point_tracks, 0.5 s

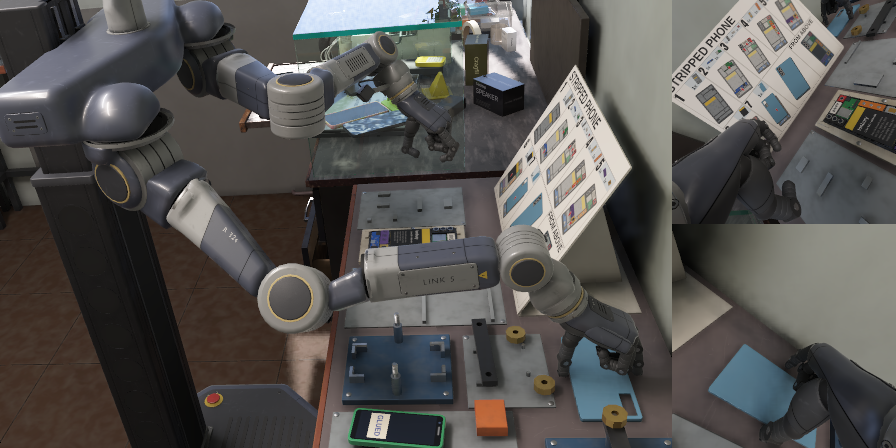R 378 205 1026, 11 85 52, 99 -4 -15, 59, tips 15 -4 124, 15 97 125, 6 44 75, -10 40 66, -21 39 59. L 189 -127 1442, 11 85 52, -86 -19 48, 27, tips 16 -17 106, 16 -76 108, 6 -43 74, -10 -40 66, -21 -39 60. Base. Camera 765, -11 -85 -52
0: (606.7, 300.6, 0.964)
1: (571.0, 367.5, 1.032)
2: (628.8, 366.6, 1.020)
3: (0.015, -0.004, 0.124)
4: (0.015, 0.097, 0.125)
5: (0.006, 0.044, 0.075)
6: (-0.010, 0.040, 0.066)
7: (-0.021, 0.039, 0.059)
10: (426.6, 104.0, 1.380)
11: (418.3, 158.1, 1.454)
12: (439.9, 161.6, 1.431)
13: (0.016, -0.017, 0.106)
14: (0.016, -0.076, 0.108)
15: (0.006, -0.043, 0.074)
16: (-0.010, -0.040, 0.066)
17: (-0.021, -0.039, 0.060)
base: (0.000, 0.000, 0.000)

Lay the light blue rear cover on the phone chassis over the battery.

0: (606.4, 305.7, 0.969)
1: (575.8, 372.1, 1.036)
2: (622.9, 371.6, 1.027)
3: (0.015, 0.006, 0.124)
4: (0.015, 0.088, 0.125)
5: (0.006, 0.044, 0.074)
6: (-0.010, 0.040, 0.065)
10: (426.6, 104.0, 1.380)
11: (418.3, 158.1, 1.454)
12: (439.9, 161.5, 1.431)
16: (-0.010, -0.040, 0.065)
